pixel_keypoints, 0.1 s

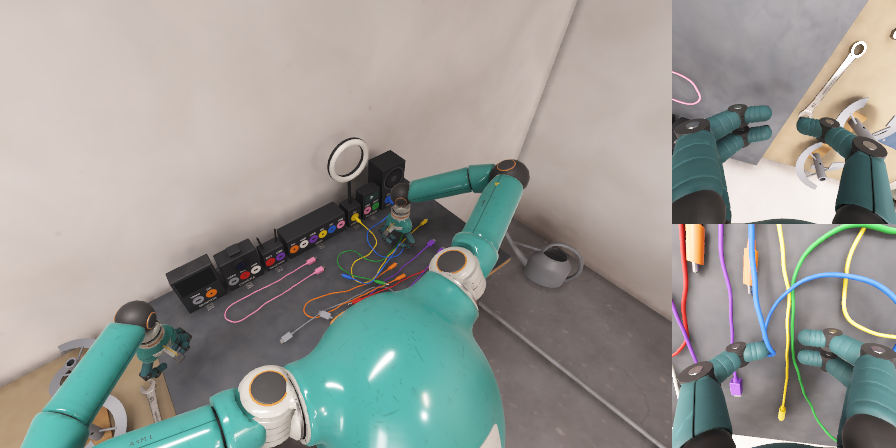R 216 72 1249, 6 69 72, -78 -42 47, 28, tips 0 -23 130, 12 22 131, -12 21 131. L -413 342 883, -5 65 76, -52 63 -58, 24, tips 0 21 130, 12 -20 131, -12 -20 131. Base. Camera 994, -6 -69 -72

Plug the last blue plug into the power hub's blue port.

R561486481563525484554518480t500501500i500501500m500500501 L319673500328715497343689502t500500500i500500500m500500500 B500500500
